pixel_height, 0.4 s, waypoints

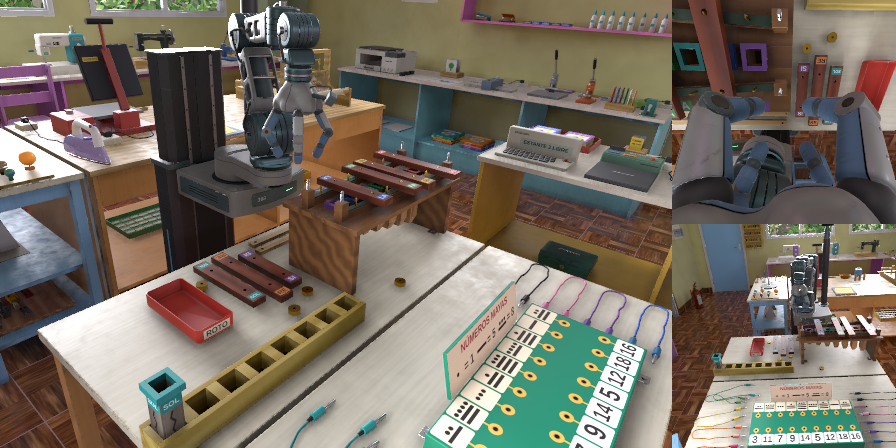R -75 326 1057, 0 100 0, -100 0 -9, 69, tips 0 -44 157, 44 0 157, 0 44 157, -44 0 157. Base. Camera 642, 2 44 90, 100 -5 0

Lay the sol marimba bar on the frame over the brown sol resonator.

R262172270501499500501t500500500i499500500m500499500r501500500 B500500500
